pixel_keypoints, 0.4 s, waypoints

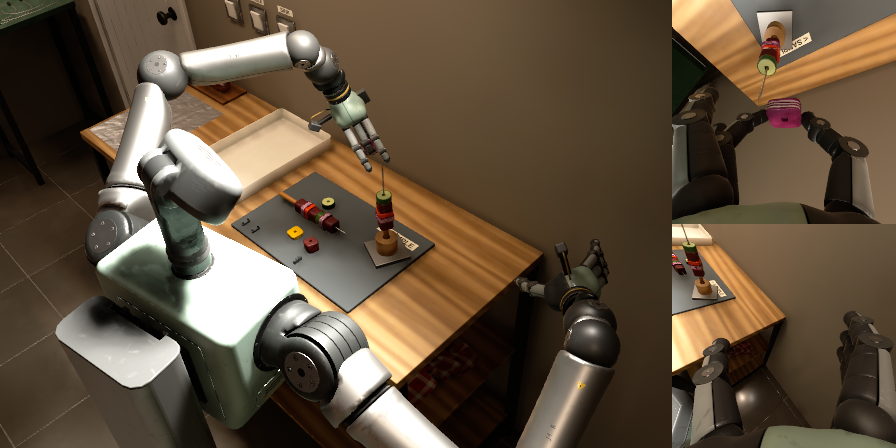R 415 84 1255, 12 -30 95, 91 -35 -23, 126, tips 0 -75 145, 23 74 147, 0 74 147, -23 74 147. L 77 -189 1579, 47 63 62, -17 -62 76, 35, tips 0 28 145, 23 -78 145, 0 -25 146, -23 -78 145. Base. Camera 1249, -9 -74 -66

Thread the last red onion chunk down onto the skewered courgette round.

R735605500683586500760546500 L518330484541383478543397485t500494499i500500500m500509497r500500500 B500500500
